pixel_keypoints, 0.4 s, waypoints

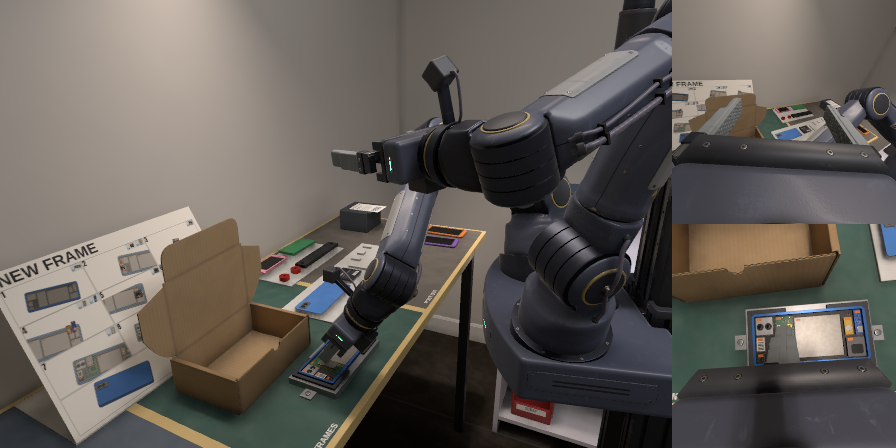R -17 247 858, -48 70 54, 49 -30 82, 0. L 56 -101 609, -48 -19 86, 86 -29 42, 110. Camera 549, -4 -95 -32

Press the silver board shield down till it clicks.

R522641503486701500494691505 L601394500579371500499402500
